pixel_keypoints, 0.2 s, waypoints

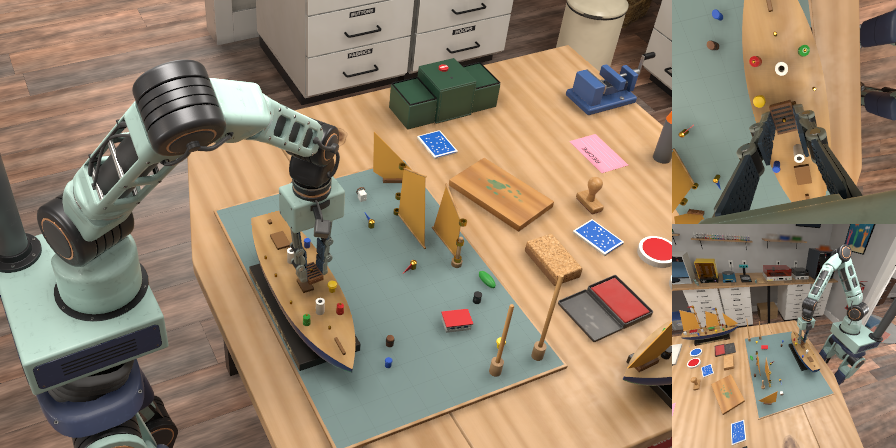R -43 75 1529, -2 73 68, -88 31 -35, 27. Base. Camera 1254, 3 -73 -69

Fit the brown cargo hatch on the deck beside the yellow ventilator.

R470495507475565504464570511
